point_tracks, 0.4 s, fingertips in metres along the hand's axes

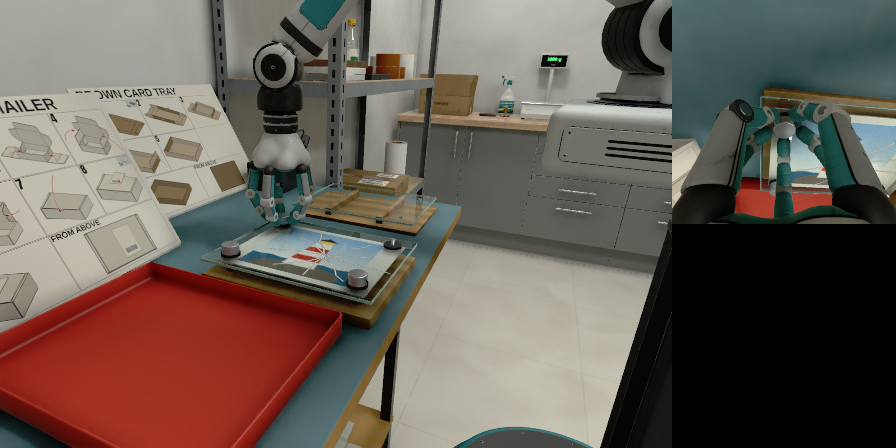R -97 -17 776, -2 94 34, 28 33 -90, 31, tips 0 -22 146, 23 -7 146, 14 19 146, -14 19 146, -22 -7 145. Base. Camera 315, 3 -94 -34
0: (280.0, 147.5, 0.735)
1: (279.3, 209.2, 0.798)
2: (284.0, 217.9, 0.753)
3 thumb: (0.000, -0.022, 0.146)
4 index: (0.023, -0.007, 0.146)
5 middle: (0.014, 0.019, 0.146)
6 ring: (-0.014, 0.019, 0.146)
7 little: (-0.022, -0.007, 0.145)
base: (0.000, 0.000, 0.000)

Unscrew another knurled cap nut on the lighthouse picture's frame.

0: (280.8, 147.7, 0.734)
1: (291.3, 209.8, 0.797)
2: (272.5, 217.7, 0.754)
3 thumb: (0.000, -0.025, 0.147)
4 index: (0.024, -0.007, 0.147)
5 middle: (0.015, 0.020, 0.146)
6 ring: (-0.015, 0.021, 0.147)
7 little: (-0.024, -0.008, 0.147)
